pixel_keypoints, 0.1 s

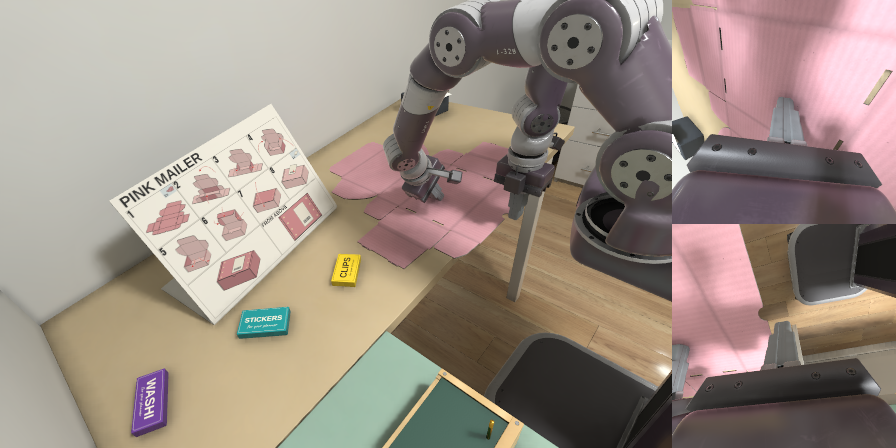R 389 -26 830, 15 76 64, 68 39 -62, 0. L 251 -73 957, 53 33 78, -50 86 -3, 0. Base. Camera 605, -15 -76 -64

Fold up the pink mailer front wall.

R685409502672477502681482502 L583429508598465507602455507 B500500500
